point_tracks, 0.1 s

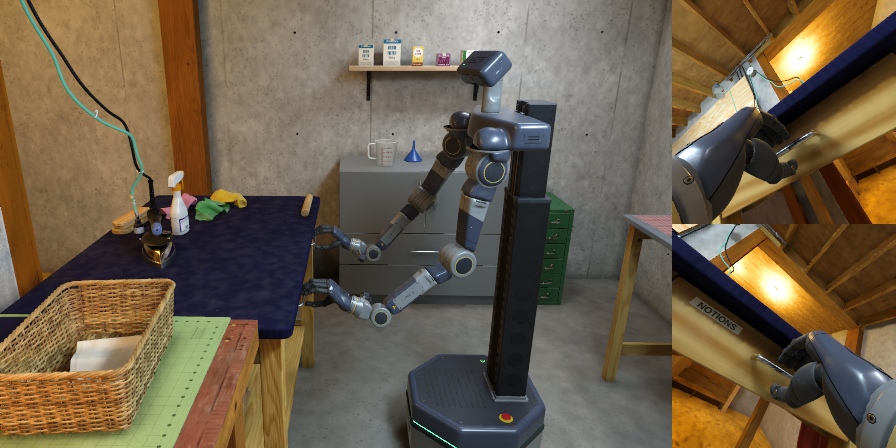R -80 69 2130, -96 24 11, -26 -92 -30, 34, tips 15 22 124, 21 71 125, 4 71 125, -12 72 122, -28 74 109. L -92 227 1652, -97 24 11, 26 92 30, 34, tips 15 -22 124, 21 -71 125, 4 -71 125, -12 -72 122, -28 -74 109. Base. Camera 1511, 0 -95 -32
0: (343.9, 233.0, 2.117)
1: (317.2, 246.1, 2.138)
2: (313.5, 234.0, 2.122)
3: (0.015, 0.022, 0.124)
4: (0.021, 0.071, 0.125)
5: (0.004, 0.071, 0.125)
6: (-0.012, 0.072, 0.122)
7: (-0.028, 0.074, 0.109)
10: (342.7, 286.6, 1.639)
11: (308.1, 302.6, 1.660)
12: (303.4, 287.6, 1.644)
13: (0.015, -0.022, 0.124)
14: (0.021, -0.071, 0.125)
15: (0.004, -0.071, 0.125)
16: (-0.012, -0.072, 0.122)
17: (-0.028, -0.074, 0.109)
base: (0.000, 0.000, 0.000)

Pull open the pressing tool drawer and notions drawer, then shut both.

0: (341.9, 232.9, 2.117)
1: (315.2, 246.0, 2.139)
2: (311.5, 233.9, 2.122)
10: (339.7, 286.4, 1.639)
11: (305.2, 302.5, 1.660)
12: (300.4, 287.5, 1.644)
